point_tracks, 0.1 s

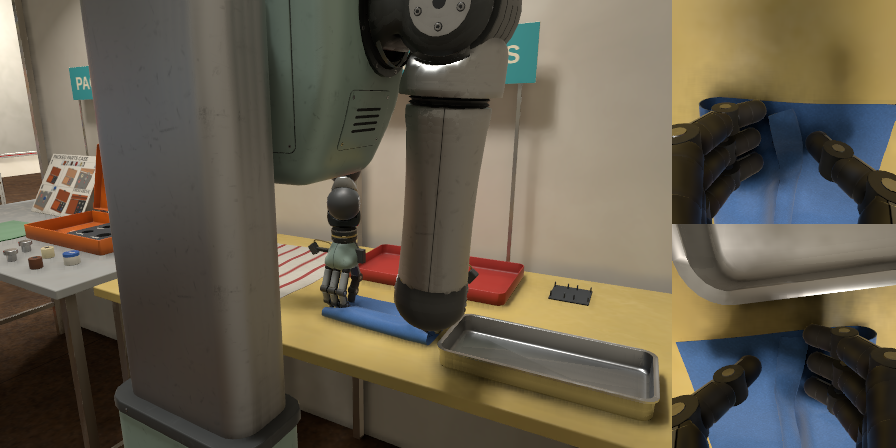R 204 204 1032, 3 97 24, -57 21 -80, 34, tips 0 -26 145, 23 23 146, 0 25 146, -23 22 146. L 22 179 1146, 2 97 25, 57 -21 79, 33, tips 0 26 145, 23 -22 147, 0 -25 147, -23 -23 147. Base. Camera 1281, -2 -97 -24
0: (432.0, 265.2, 1.004)
1: (436.0, 314.0, 1.054)
2: (425.6, 323.4, 1.011)
3: (0.000, -0.026, 0.145)
4: (0.023, 0.023, 0.146)
5: (0.000, 0.025, 0.146)
6: (-0.023, 0.022, 0.146)
10: (343.6, 250.1, 1.117)
11: (350.6, 294.8, 1.168)
12: (338.1, 302.4, 1.125)
13: (0.000, 0.026, 0.145)
14: (0.023, -0.022, 0.147)
15: (0.000, -0.025, 0.147)
16: (-0.023, -0.023, 0.147)
base: (0.000, 0.000, 0.000)

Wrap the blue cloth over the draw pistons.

0: (432.6, 259.0, 1.001)
1: (436.8, 308.0, 1.052)
2: (425.7, 317.8, 1.007)
3: (0.000, -0.029, 0.144)
4: (0.023, 0.027, 0.146)
5: (0.000, 0.026, 0.147)
6: (-0.023, 0.027, 0.146)
10: (343.8, 244.2, 1.114)
11: (351.4, 288.9, 1.167)
12: (337.6, 297.1, 1.120)
13: (0.000, 0.029, 0.145)
14: (0.023, -0.027, 0.147)
15: (0.000, -0.026, 0.146)
16: (-0.023, -0.026, 0.147)
